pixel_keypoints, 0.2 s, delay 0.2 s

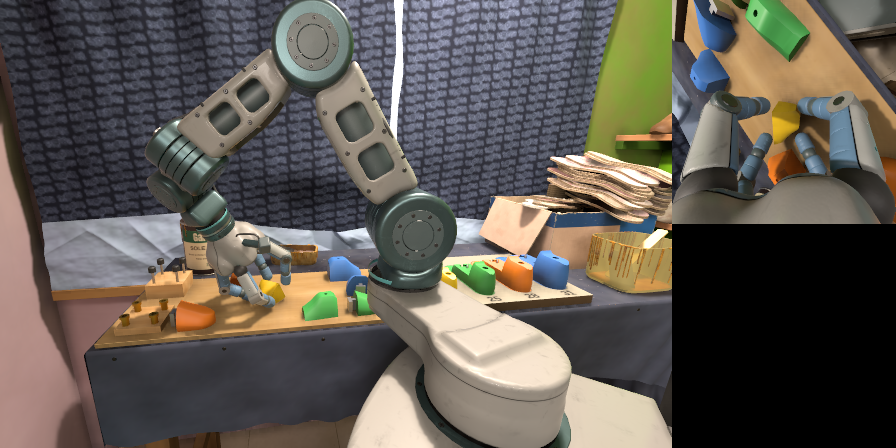R -140 127 623, 38 73 57, -90 44 2, 55, tips 0 -38 158, 38 0 157, 0 37 157, -37 0 157. Base. Camera 324, 1 -97 -25

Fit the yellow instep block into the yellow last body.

R397531501445581501417602500t500507500i495500500m500496501r504500500 B500500500
